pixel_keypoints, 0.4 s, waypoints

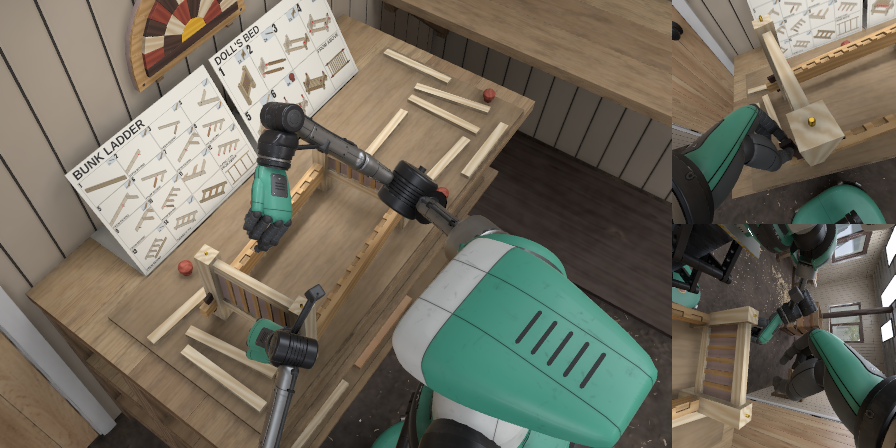R -143 26 1177, -52 67 53, 38 74 -56, 11, tips 15 29 124, 15 65 125, 6 43 74, -10 40 66, -22 39 59. L -98 229 1268, 28 37 89, 87 30 -40, 0, tips 15 -37 124, 16 -54 126, 7 -45 63, -10 -43 56, -22 -41 51. Base. Camera 1320, 0 -58 -82

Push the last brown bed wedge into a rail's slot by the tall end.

R452451500416508501423532499t500501500i500499500m500500500r500500500l500500499 L446664494460683501451675498t502487496i502514494m500500500r500501500l501501500 B500500500
